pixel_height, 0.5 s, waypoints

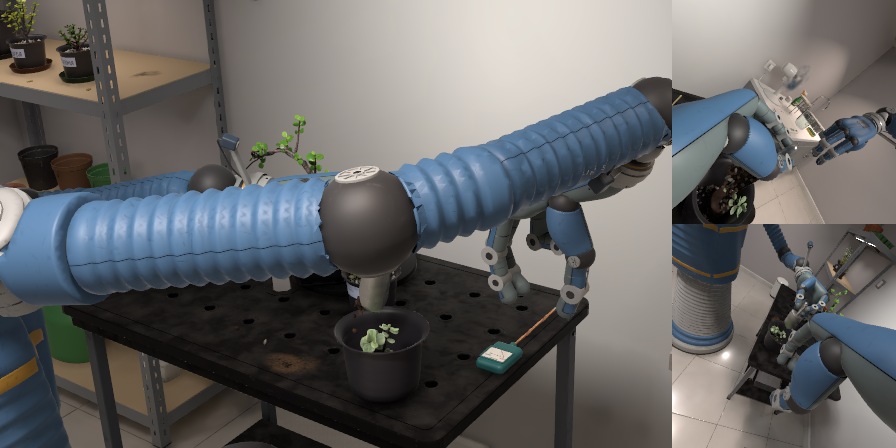R 238 677 1279, 0 100 0, -71 0 71, 58, tips 26 33 198, 42 117 200, 11 117 199, -18 65 106. L 32 665 1471, 55 23 -80, -82 0 -57, 10, tips 26 -57 197, 41 -93 199, 11 -91 199, -19 -69 90. Camera 949, -2 40 92, 100 6 0

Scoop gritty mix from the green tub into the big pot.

R539292272500500500499t500501500i500499500m500499500r500500500 L361227277458500474490t502480494i498511496m500512495r500500500
